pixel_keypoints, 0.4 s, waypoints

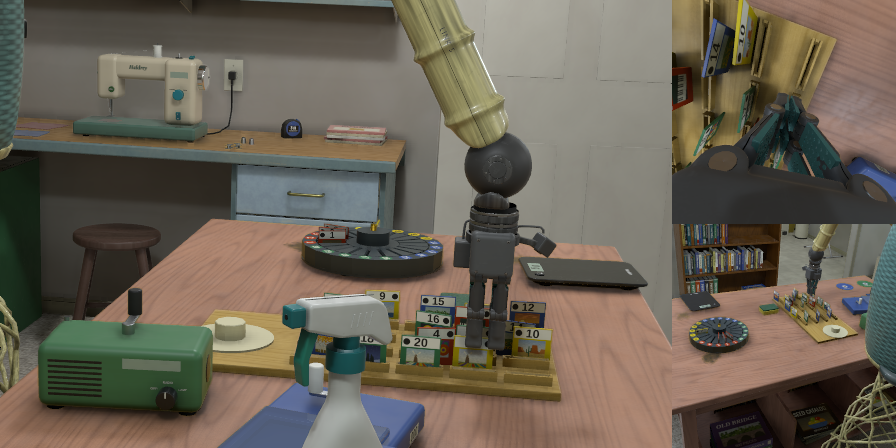R 200 149 1432, -4 98 21, -12 21 -97, 2. Base. Camera 1271, 4 -98 -21

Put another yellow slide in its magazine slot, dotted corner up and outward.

R656492495649621493649626496 B500500500
